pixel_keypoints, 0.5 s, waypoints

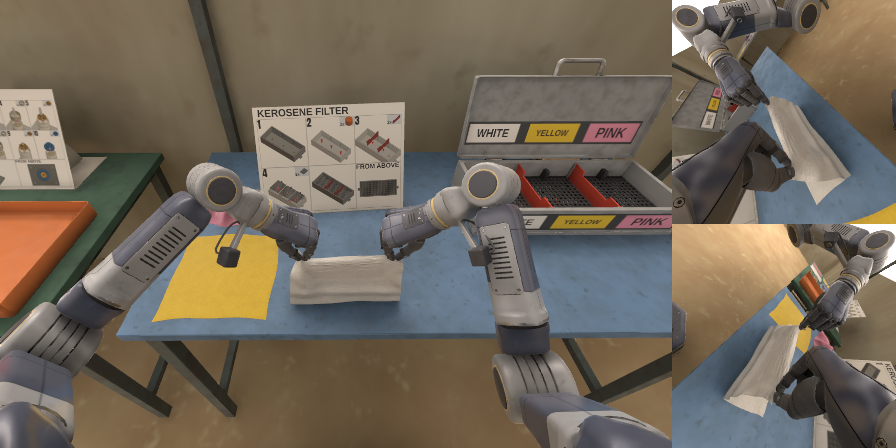R 122 66 622, -1 54 84, -100 1 -1, 0, tips 15 38 124, 17 51 125, 7 45 63, -10 43 56, -22 42 51. L -71 66 621, 0 54 84, -100 1 -1, 0, tips 16 -40 125, 17 -53 126, 6 -45 63, -10 -43 56, -22 -41 51. Base. Head 0 45. Camera 617, 0 -70 -71

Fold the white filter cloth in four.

R574534442566572456556573456t502522491i504480491m500500500r500500500l500500500 L456534441457574454470574454t501477490i504524489m500500500r500500500l500500500 B500500500
